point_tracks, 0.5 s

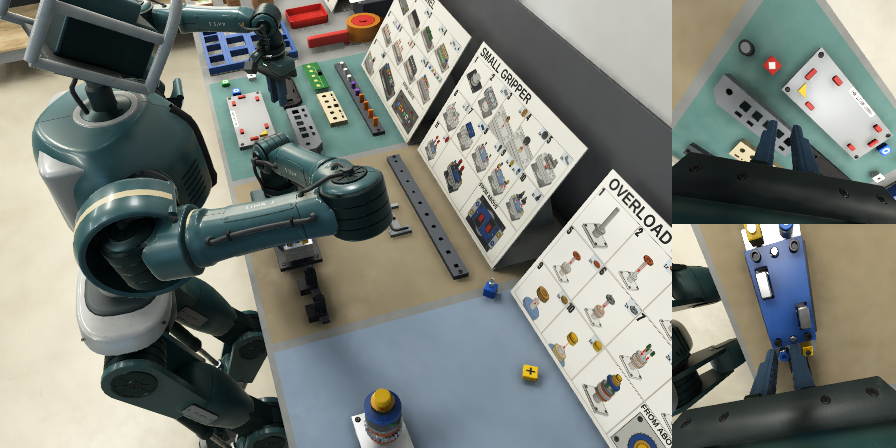R -93 27 1212, 7 72 69, 96 -23 15, 19. L -144 -315 1541, 7 72 69, -72 -44 53, 20. Base. Camera 938, -7 -72 -69
0: (280.1, 190.6, 1.129)
1: (278.4, 238.7, 1.209)
2: (297.3, 234.1, 1.215)
10: (271.1, 54.6, 1.458)
11: (272.7, 95.3, 1.552)
12: (283.3, 100.6, 1.531)
base: (0.000, 0.000, 0.000)

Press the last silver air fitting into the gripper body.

0: (279.3, 186.1, 1.119)
1: (277.7, 234.9, 1.199)
2: (296.8, 230.2, 1.205)
10: (271.1, 54.6, 1.458)
11: (272.7, 95.3, 1.552)
12: (283.3, 100.5, 1.530)
